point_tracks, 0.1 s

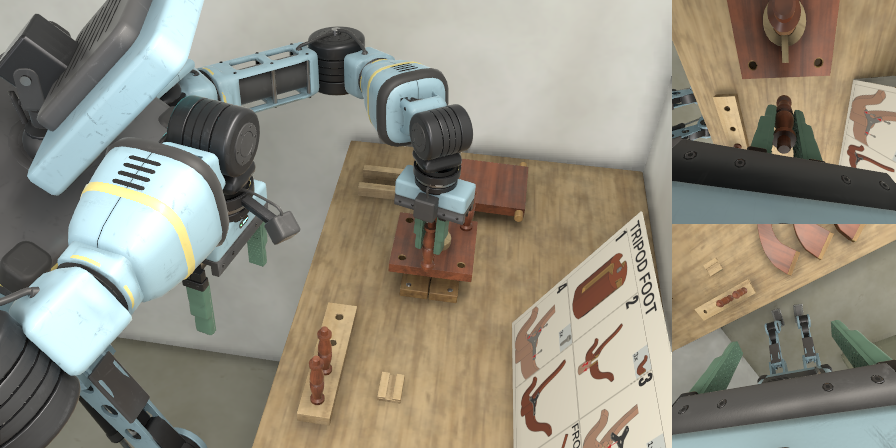R -118 73 937, 1 77 64, -40 59 -70, 110. L 148 29 1295, 0 77 64, 89 29 -34, 20. Base. Camera 1018, 0 -77 -64
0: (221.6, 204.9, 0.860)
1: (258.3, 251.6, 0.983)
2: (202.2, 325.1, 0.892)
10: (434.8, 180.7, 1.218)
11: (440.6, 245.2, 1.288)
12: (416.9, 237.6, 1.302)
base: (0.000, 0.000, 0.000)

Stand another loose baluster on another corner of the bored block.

10: (462.2, 169.4, 1.233)
11: (461.1, 231.7, 1.307)
12: (449.1, 228.1, 1.314)
